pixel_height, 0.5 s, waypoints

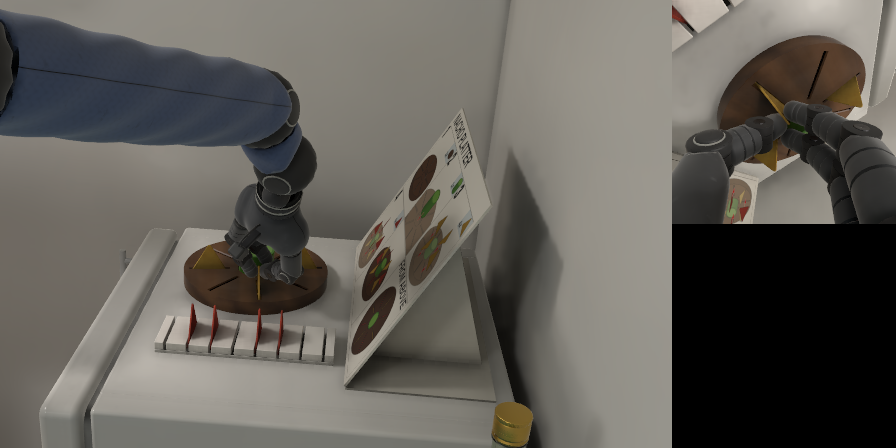R -72 546 1105, -12 81 57, -78 -44 45, 0, tips 0 -9 176, 15 9 178, -15 8 178. Camera 607, 2 39 92, 100 -6 0

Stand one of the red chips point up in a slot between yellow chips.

R255247095500500500503t500495500i500503500m500504500
